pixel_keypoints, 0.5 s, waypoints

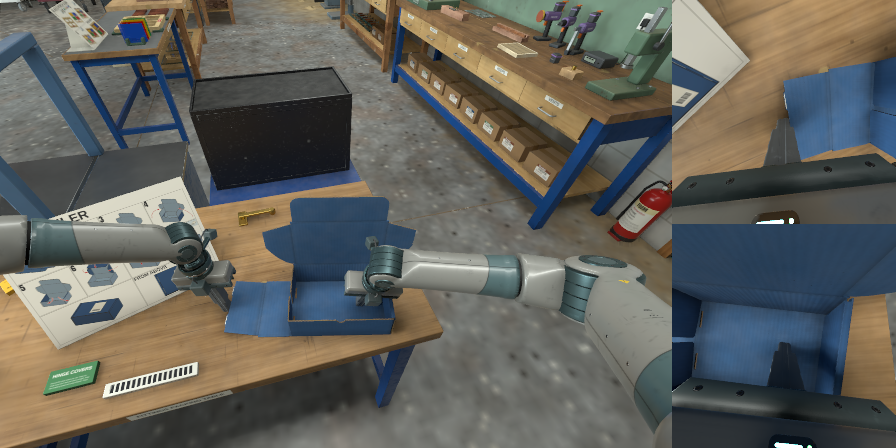R 66 209 841, -14 48 87, 99 9 11, 0. L -294 219 831, 11 69 71, 99 -9 -7, 0. Base. Head 0 46. Camera 768, 0 -69 -72

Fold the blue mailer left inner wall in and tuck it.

R533595505519614504527614504 L360564458398598448393601455 B500500500
